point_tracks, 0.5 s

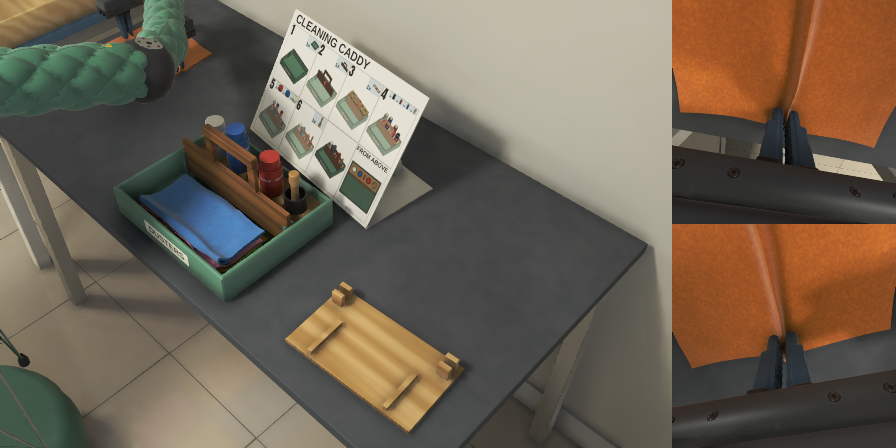R -408 -409 1928, 0 69 72, 69 -52 50, 6. L -570 -521 2035, 1 69 72, -70 52 -49, 5. Base. Camera 1929, 0 -69 -72
0: (169.0, 23.2, 1.841)
1: (172.6, 66.4, 1.922)
2: (180.7, 62.2, 1.935)
10: (116.3, -8.6, 1.949)
11: (122.1, 33.6, 2.029)
12: (129.6, 30.1, 2.041)
base: (0.000, 0.000, 0.000)

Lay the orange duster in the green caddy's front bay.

0: (168.7, 20.2, 1.836)
1: (173.2, 63.2, 1.918)
2: (179.4, 60.0, 1.928)
10: (115.7, -11.3, 1.943)
11: (122.3, 30.6, 2.025)
12: (128.5, 27.7, 2.035)
